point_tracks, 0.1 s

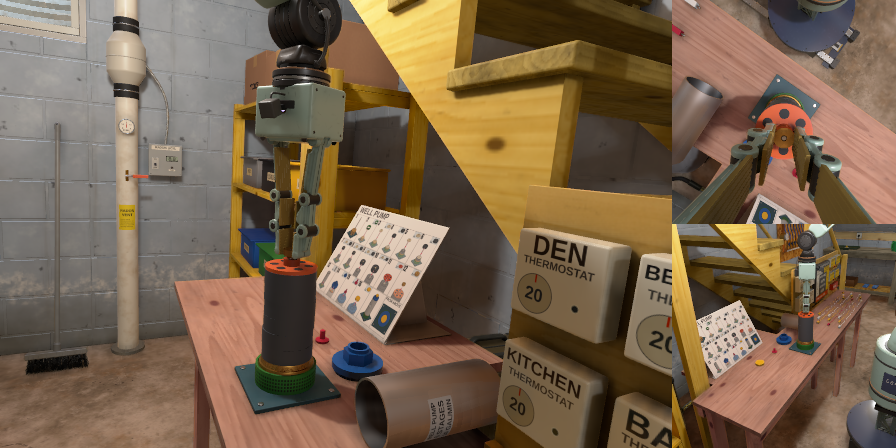R -70 28 693, -7 99 15, -78 -15 60, 25. Camera 386, 7 -99 -15
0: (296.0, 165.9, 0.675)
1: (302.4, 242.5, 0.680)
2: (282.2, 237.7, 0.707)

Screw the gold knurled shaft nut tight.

0: (296.0, 165.9, 0.675)
1: (306.9, 242.9, 0.679)
2: (277.9, 237.3, 0.708)
